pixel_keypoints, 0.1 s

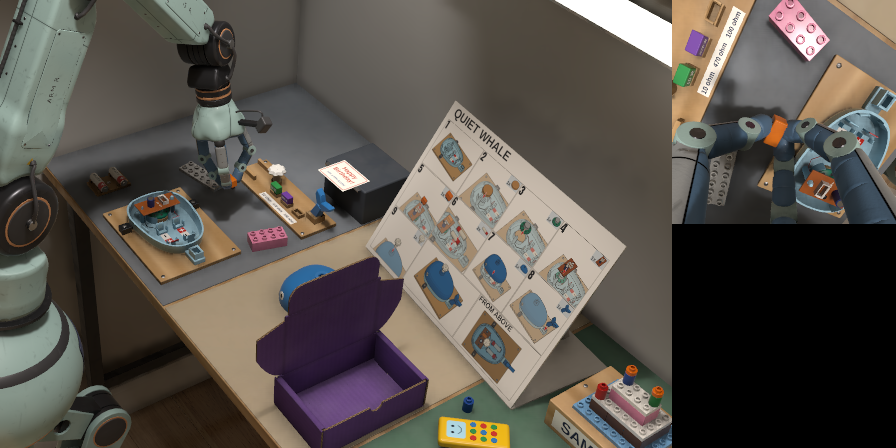R -190 -77 1881, 8 87 49, -81 34 -47, 3, tips 0 -18 144, 4 3 146, -5 3 146. Base. Camera 1204, 6 -78 -62

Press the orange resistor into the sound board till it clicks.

R352338499377426503342442491t500534476i459477449m541476448
